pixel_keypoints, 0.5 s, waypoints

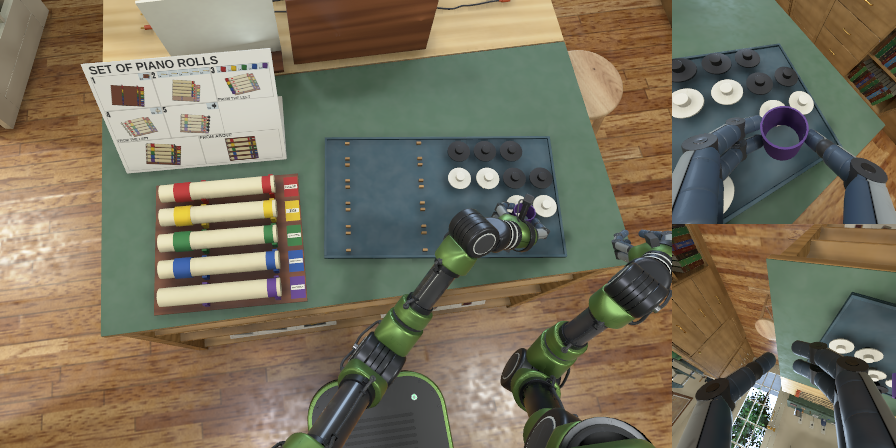R 642 28 1052, 22 -31 93, -91 29 31, 17, tips 0 -18 145, 12 17 147, -12 16 147. L 426 -16 1123, 44 -29 85, 85 43 -30, 42, tips 0 30 145, 12 -30 147, -12 -29 146. Base. Camera 1194, 0 -30 -95

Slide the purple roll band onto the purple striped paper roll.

R809545506797509506776518507t500500501i500500500m500500500 L604474492620478504599476501t500489497i500511498m500508498 B500500500
